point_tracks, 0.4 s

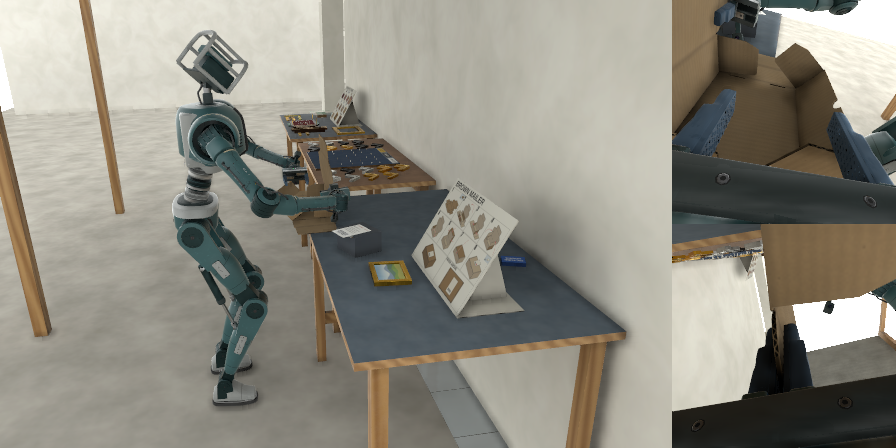R -18 -135 2221, -15 -26 95, -98 16 -11, 3. L -172 -183 2407, 15 45 -88, -99 7 -13, 81. Base. Camera 1567, -2 -94 -34
0: (335.1, 195.9, 2.106)
1: (333.3, 189.2, 2.222)
2: (327.9, 190.1, 2.220)
10: (293.5, 171.3, 2.513)
11: (284.2, 182.0, 2.400)
12: (307.3, 180.5, 2.414)
base: (0.000, 0.000, 0.000)

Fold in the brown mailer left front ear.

0: (335.1, 196.2, 2.107)
1: (333.1, 189.7, 2.223)
2: (328.2, 190.5, 2.221)
10: (297.7, 173.1, 2.517)
11: (288.5, 184.0, 2.404)
12: (311.7, 182.5, 2.418)
